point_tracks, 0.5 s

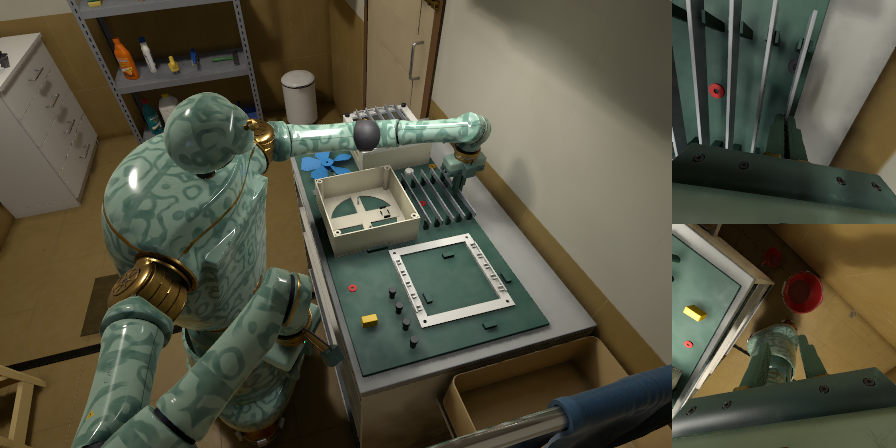R -65 248 685, 4 69 72, -42 67 -61, 38. L 369 -108 1152, 4 68 73, 97 -21 15, 3. Base. Camera 1659, -4 -68 -73
0: (290.4, 327.6, 0.598)
1: (306.4, 346.2, 0.702)
2: (291.1, 374.7, 0.667)
10: (464.4, 155.3, 1.065)
11: (459.6, 186.6, 1.154)
12: (452.7, 188.1, 1.151)
base: (0.000, 0.000, 0.000)

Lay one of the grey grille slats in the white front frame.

0: (290.3, 327.8, 0.598)
1: (306.3, 346.3, 0.702)
2: (291.1, 374.8, 0.667)
10: (466.8, 147.0, 1.031)
11: (461.4, 180.2, 1.120)
12: (454.9, 181.2, 1.118)
